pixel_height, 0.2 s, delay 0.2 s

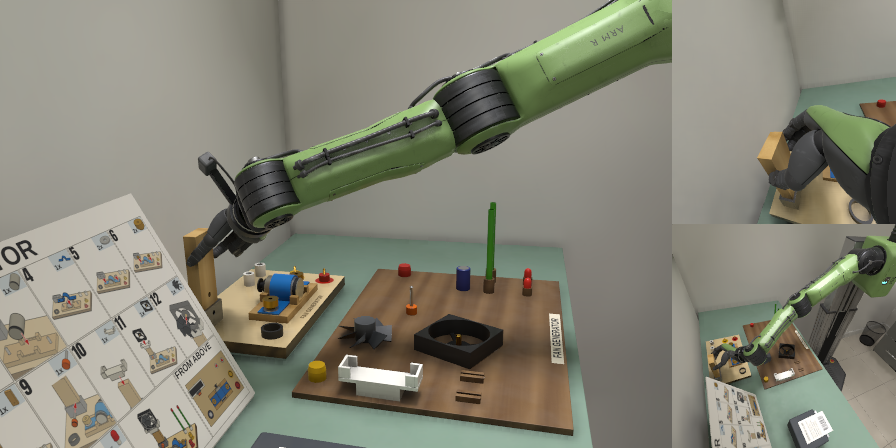R -207 286 897, -71 67 22, 30 0 96, 41, tips 16 18 124, 24 73 125, 6 73 125, -10 43 56. Base. Camera 428, -1 27 96, 100 3 0

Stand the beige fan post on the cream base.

R207267118500500500485t502535489i498481495m499482494r500500500 B500500500
